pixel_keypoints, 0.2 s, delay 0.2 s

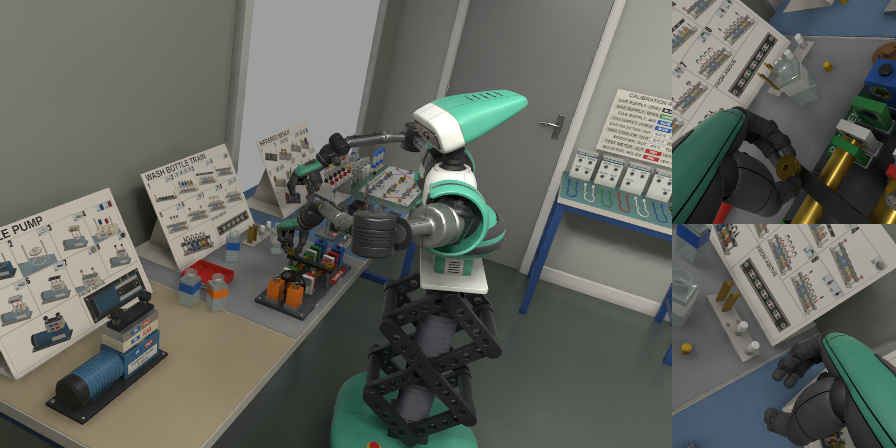R -120 -100 1947, -16 89 42, -98 -9 -19, 29, tips 15 25 124, 24 68 126, 6 69 125, -10 41 66, -21 39 60. L -129 81 1661, -17 90 40, 62 42 -66, 16, tips 16 -33 123, 24 -65 125, 5 -64 125, -10 -40 58, -21 -40 53. Base. Camera 882, 17 -89 -42

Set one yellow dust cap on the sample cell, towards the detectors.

R470408500471457500460455501t500500500i500500500m500500500r500500500l500499500 L462485499456541501456536498t500479492i498511497m501511496r500499499l500499498 B500500500
